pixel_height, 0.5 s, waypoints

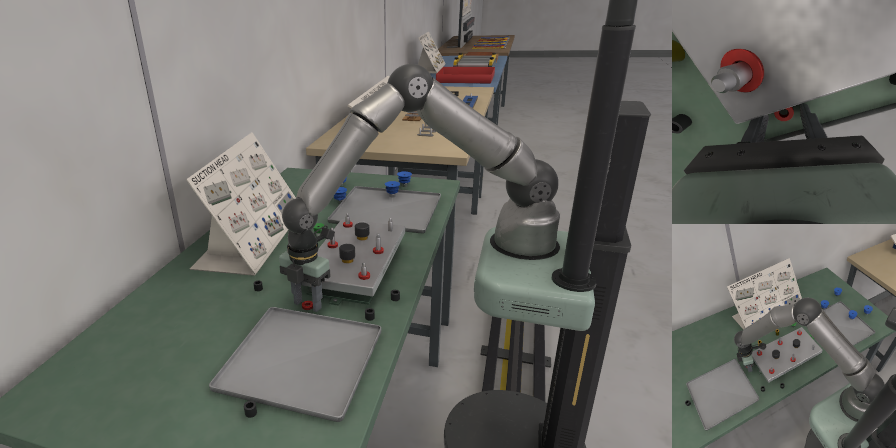R -102 686 1003, 0 100 0, 82 0 -57, 46. Base. Camera 700, -2 44 90, 100 5 0

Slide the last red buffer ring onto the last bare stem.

R306301014500500500454 B500500500
